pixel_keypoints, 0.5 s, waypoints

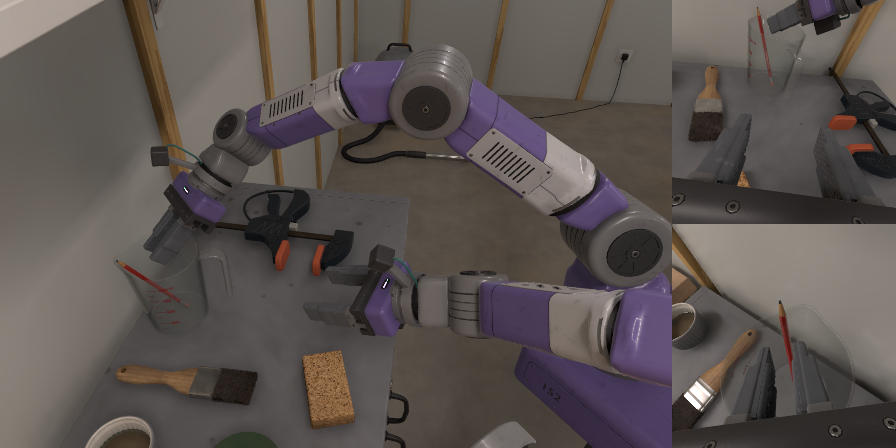R -281 41 783, -62 78 9, -57 -52 63, 20. L -15 99 710, -82 2 57, 43 -64 64, 60. Camera 685, -2 -76 -65

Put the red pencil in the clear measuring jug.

R396394452359508435340467470 L563610500501572500476632500
